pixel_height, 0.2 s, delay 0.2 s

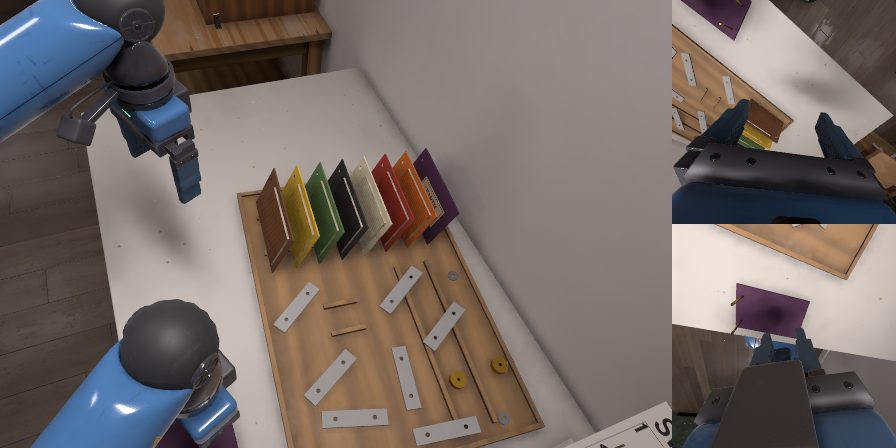R -90 611 142, 0 100 -1, 71 -1 -71, 34. L -168 488 419, 0 100 0, -73 0 68, 94. Base. Camera 758, 9 81 58, 99 -11 0

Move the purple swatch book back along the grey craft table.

R155371125501501500500 L163167271
